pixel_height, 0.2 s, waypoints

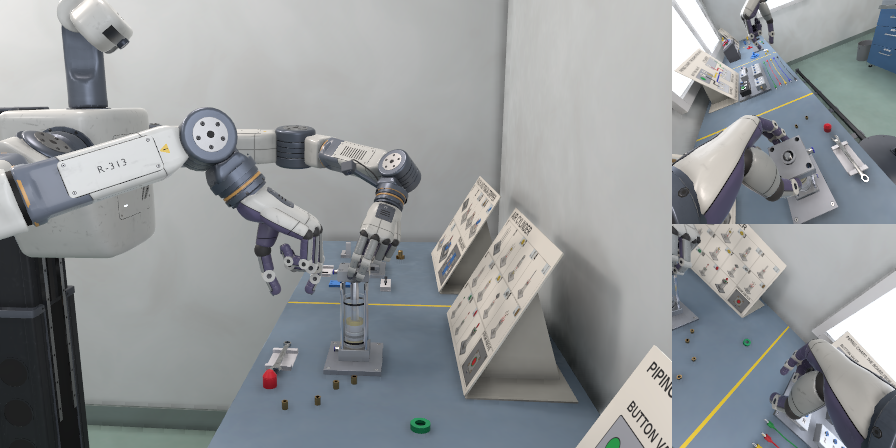R -61 244 785, 0 100 0, 100 0 8, 18, tips 16 24 124, 16 70 126, 6 44 74, -10 40 66, -22 40 59. L 38 326 1144, -35 94 3, 9 1 100, 55, tips 15 -11 124, 24 -81 126, 6 -81 125, -10 -42 56, -22 -42 51. Base. Camera 517, 0 20 98, 100 1 0

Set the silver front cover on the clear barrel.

R292283272500500500501t500500500i500500500m500500499r500500500l500500500 L356270186500500500485t502479497i499511499m500510498r500499500l501501501 B500500500
